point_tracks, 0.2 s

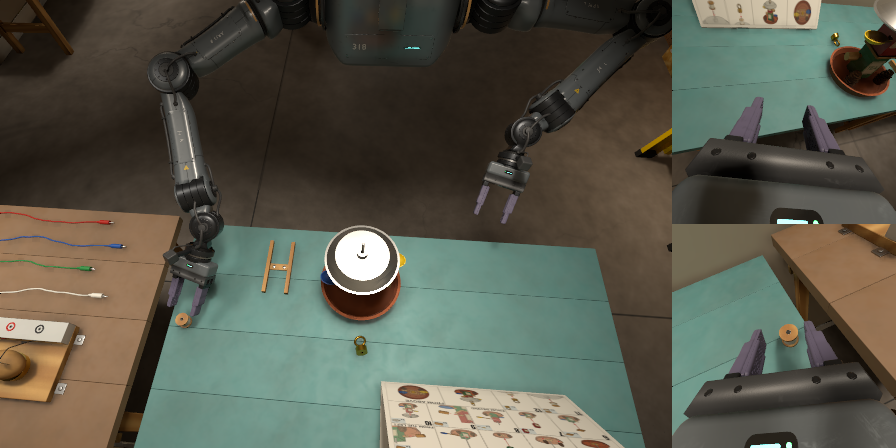R -373 201 962, -30 95 10, -93 -32 20, 55. L 386 -24 978, -31 94 16, -91 -34 21, 56. Base. Camera 995, -3 -48 -88
0: (196.3, 258.8, 0.951)
1: (196.3, 310.1, 0.955)
2: (170.4, 299.2, 0.970)
10: (507.8, 167.3, 0.959)
11: (474.2, 208.2, 0.986)
12: (504.8, 218.5, 0.970)
base: (0.000, 0.000, 0.000)

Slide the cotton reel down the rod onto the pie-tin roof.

0: (195.6, 259.3, 0.953)
1: (195.3, 310.5, 0.957)
2: (169.6, 299.4, 0.972)
10: (507.7, 167.3, 0.959)
11: (474.1, 208.2, 0.986)
12: (504.7, 218.6, 0.970)
